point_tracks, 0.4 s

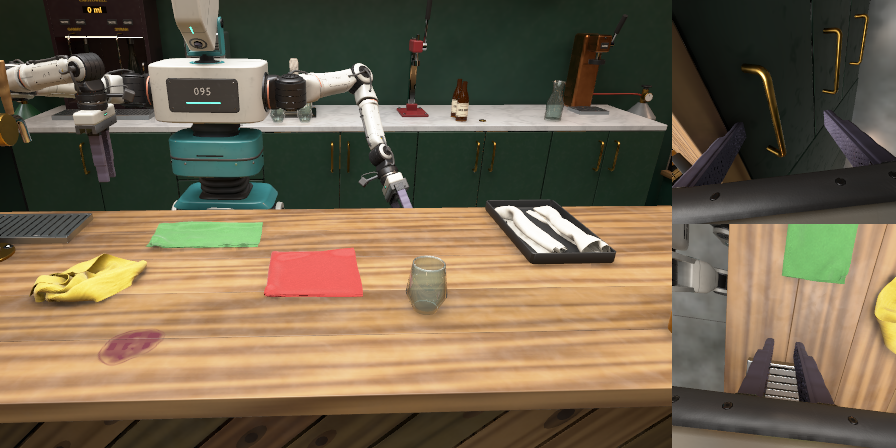R -576 -124 1240, 0 91 41, 4 41 -91, 29. L 230 14 1537, 33 91 -24, -3 27 96, 112. Base. Camera 1463, 1 -91 -40
0: (96.7, 126.3, 1.191)
1: (109.5, 170.7, 1.262)
2: (102.0, 176.8, 1.217)
10: (395.0, 192.9, 1.566)
11: (405.3, 232.6, 1.601)
12: (412.8, 221.7, 1.474)
base: (0.000, 0.000, 0.000)

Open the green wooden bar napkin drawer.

0: (96.3, 126.7, 1.190)
1: (109.3, 171.1, 1.261)
2: (101.8, 177.3, 1.217)
10: (395.5, 192.8, 1.557)
11: (406.7, 231.9, 1.578)
12: (412.8, 222.6, 1.475)
base: (0.000, 0.000, -0.001)
